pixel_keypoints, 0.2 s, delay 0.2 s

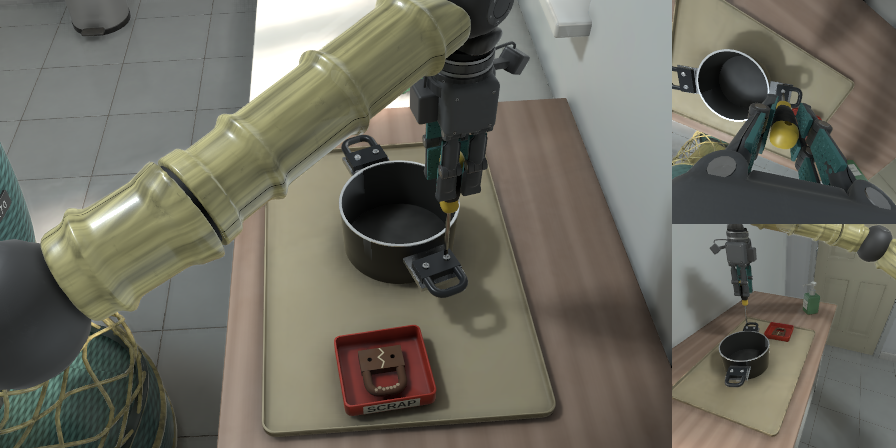R 134 -59 858, 5 68 73, 25 70 -67, 27. Camera 836, -5 -68 -73

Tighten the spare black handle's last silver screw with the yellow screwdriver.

R621304509613413504616446511
